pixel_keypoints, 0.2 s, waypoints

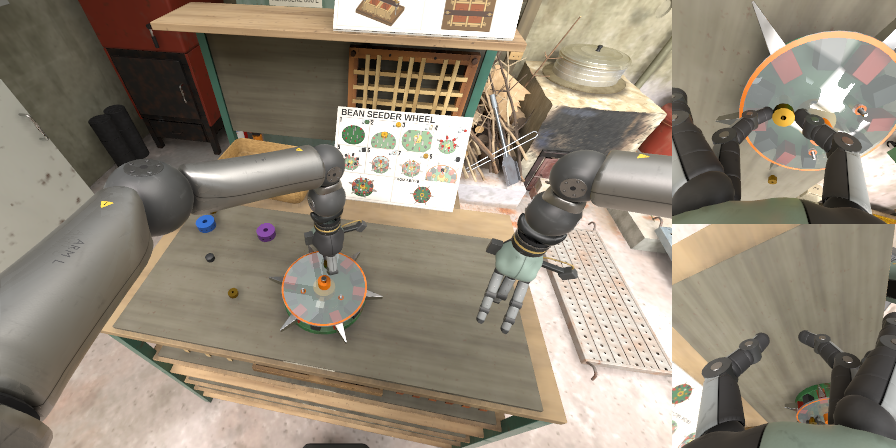R 357 138 668, 0 67 74, -43 67 -61, 34, tips 0 -27 145, 23 102 129, 0 25 147, -23 101 131. L -20 102 780, -1 66 75, 26 72 -64, 23, tips 0 21 144, 23 -101 130, 0 -20 146, -23 -102 130. Base. Head 0 48. Camera 731, 0 -67 -75

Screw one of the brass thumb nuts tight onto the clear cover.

R682543500659575503657607497t500500500i500501500m500500499r500502498 L491513501493563508490551494t500495498i500501501m500511496r500501500 B500500500
